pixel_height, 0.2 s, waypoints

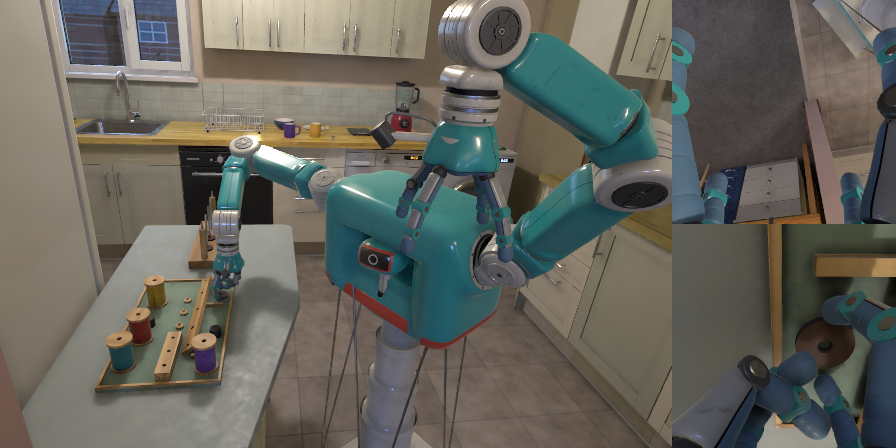R -269 680 1056, 0 100 0, -80 0 60, 3, tips 0 24 84, 40 0 123, 0 40 123, 14 0 98. L 144 199 464, 0 100 0, -64 0 77, 126, tips 0 73 123, 73 0 123, 0 -73 123, -73 0 123. Base. Camera 703, 2 39 92, 100 -5 0

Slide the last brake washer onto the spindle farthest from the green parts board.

R229290021500500500501t500500501i499500499m500500500r501500498 B500500500
